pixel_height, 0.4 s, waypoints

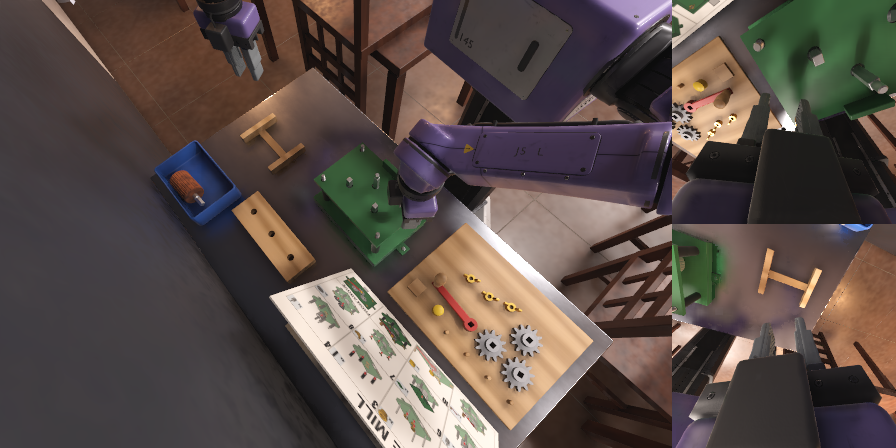R -203 475 505, 0 100 -1, -94 1 35, 28. L 103 590 240, 1 100 0, -4 0 100, 36. Base. Camera 736, -6 93 35, 100 6 0

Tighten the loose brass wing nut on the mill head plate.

R247067261 L421200146500483501501 B500500500
